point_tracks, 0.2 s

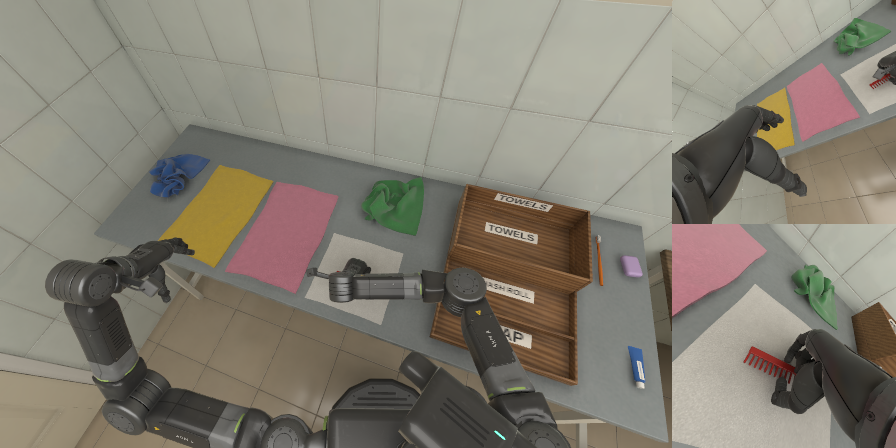R 56 183 1066, 7 54 84, 38 -79 48, 14, tips 17 26 107, 17 66 108, 6 44 64, -10 42 58, -22 41 52. L -365 115 741, 8 53 84, -19 84 -51, 96, tips 15 12 123, 21 -106 124, 4 -106 125, -13 -107 122, -28 -104 102. Base. Camera 1010, -7 -53 -84
0: (350.6, 262.5, 0.965)
1: (349.9, 282.8, 1.058)
2: (353.6, 273.8, 1.074)
3: (0.017, 0.026, 0.107)
4: (0.017, 0.066, 0.108)
5: (0.006, 0.044, 0.064)
6: (-0.010, 0.042, 0.058)
7: (-0.022, 0.041, 0.052)
10: (146.9, 248.3, 0.640)
11: (165.0, 296.6, 0.711)
12: (187.3, 250.5, 0.771)
13: (0.015, 0.012, 0.123)
14: (0.021, -0.106, 0.124)
15: (0.004, -0.106, 0.125)
16: (-0.013, -0.107, 0.122)
17: (-0.028, -0.104, 0.102)
base: (0.000, 0.000, 0.000)

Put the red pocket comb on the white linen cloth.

0: (350.5, 264.0, 0.972)
1: (350.6, 282.0, 1.068)
2: (352.9, 276.8, 1.078)
3: (0.016, 0.029, 0.105)
4: (0.018, 0.062, 0.106)
5: (0.006, 0.045, 0.065)
7: (-0.021, 0.040, 0.053)
10: (146.9, 248.4, 0.640)
11: (165.0, 296.7, 0.711)
12: (187.3, 250.5, 0.771)
